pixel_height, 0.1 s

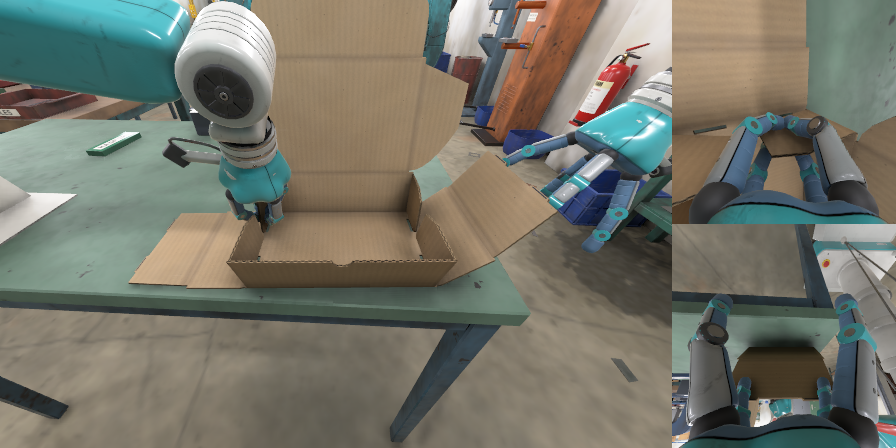R 270 190 269, -48 88 -1, -61 -35 -72, 126, tips 0 -73 123, 73 0 123, 0 72 123, -72 0 123. L -110 233 305, -12 94 33, -67 -32 67, 3, tips 0 8 123, 7 0 122, 0 -8 123, -6 0 122. Base. Head 0 40. Camera 269, 0 64 77, 100 0 0

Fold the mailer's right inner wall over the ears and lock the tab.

R539203078500500500500t500500500i499500500m500500500r499500500 L265214031499501515497t500475480i468500470m500534469r535500467 B500500500
